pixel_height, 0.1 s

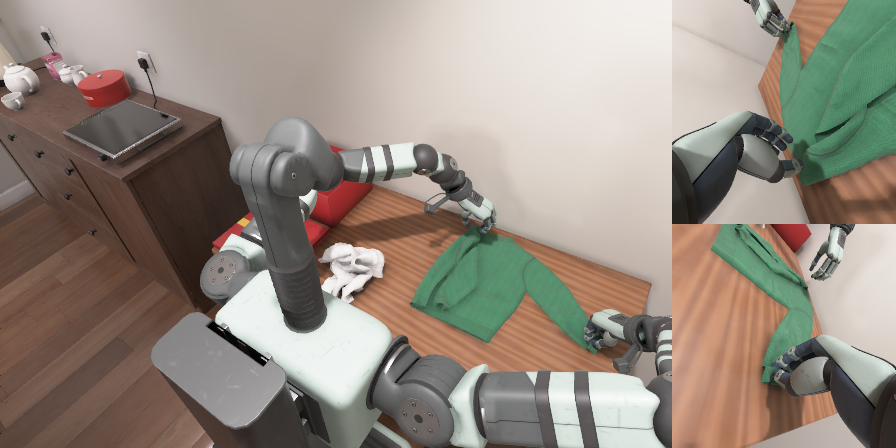R 447 850 493, -2 100 4, -27 -4 96, 0, tips 14 40 101, 19 48 106, 4 46 105, -10 40 103. L 269 792 809, 7 97 24, -87 -5 48, 23, tips 12 -22 104, 18 -58 105, 3 -57 105, -11 -58 102. Base. Camera 863, -8 67 73, 99 11 0

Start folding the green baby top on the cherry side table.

R595343011500500500500t503520489i497480491m500491496r500500500 L477228058496505508501t500500500i500500500m500500500r500500500 B500500500
